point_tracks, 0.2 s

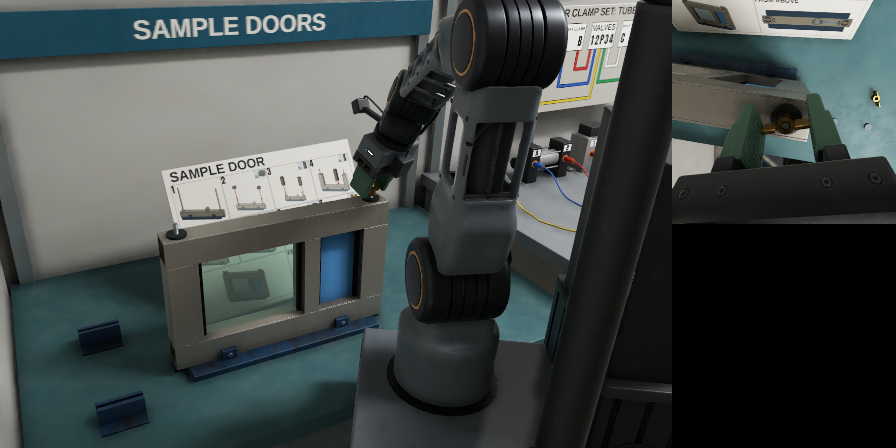R 61 -73 1088, -33 67 66, 70 -29 65, 41. Base. Camera 1453, 3 -90 -44
0: (395.8, 129.7, 1.008)
1: (357.5, 186.2, 1.068)
2: (380.3, 177.6, 1.107)
base: (0.000, 0.000, 0.000)

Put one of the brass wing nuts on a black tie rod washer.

0: (395.2, 129.9, 1.007)
1: (360.0, 185.0, 1.073)
2: (378.1, 178.7, 1.102)
